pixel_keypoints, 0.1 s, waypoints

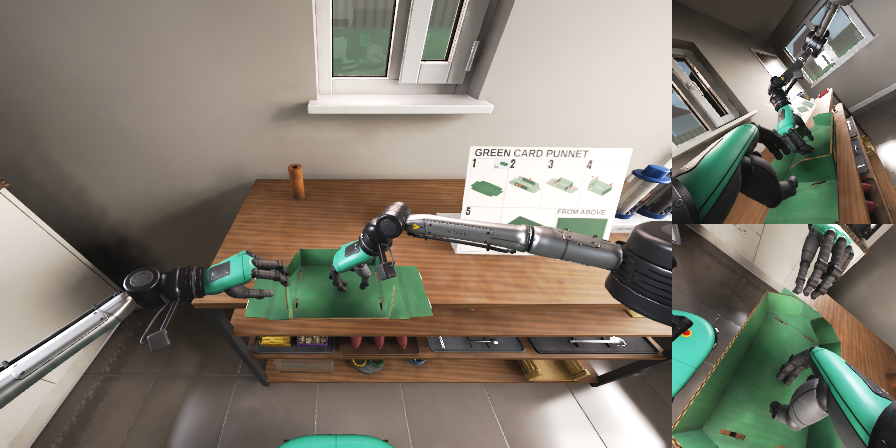R 43 153 561, 19 75 63, -97 5 23, 30, tips 15 24 125, 24 69 125, 7 71 126, -10 40 66, -21 39 59. L -134 139 492, 60 42 67, -72 65 23, 33, tips 16 -26 123, 23 -74 125, 6 -74 124, -10 -40 65, -21 -39 58. Base. Head 0 35. Camera 509, 0 -75 -67

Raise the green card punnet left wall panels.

R508548516529595509505594515t500500500i503523502m500499500r500500499l500500500 L351578484401611490419584483t500508501i500498500m500497501r500500501l500500501 B500500500 E503497
